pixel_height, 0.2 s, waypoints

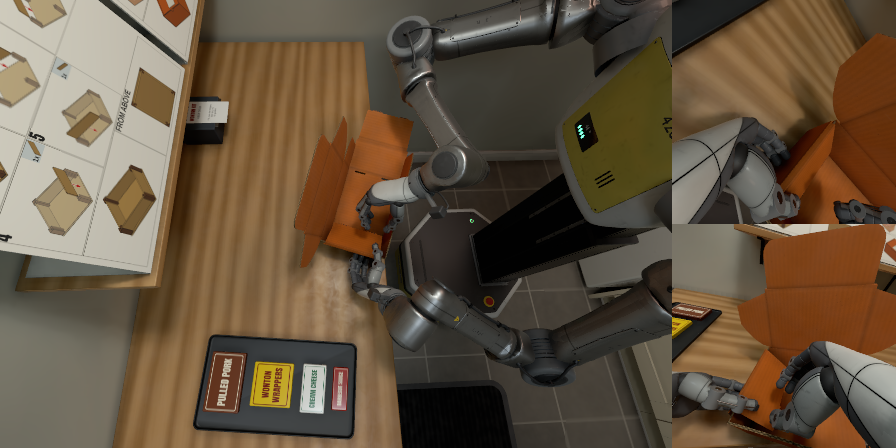R 119 695 251, -4 94 -34, -94 8 33, 30, tips 15 28 134, 25 73 135, 6 76 135, -11 75 131. L 97 758 198, 3 26 97, 54 -82 20, 48, tips 13 -18 134, 25 -83 136, 6 -82 135, -11 -83 131. Base. Camera 814, 3 94 34, 100 -3 0

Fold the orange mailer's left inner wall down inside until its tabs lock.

R376225119500500501499t500500499i500500500m500499499r500500500 L364253046504500499496t500498500i500500500m500500500r496487499 B500500500
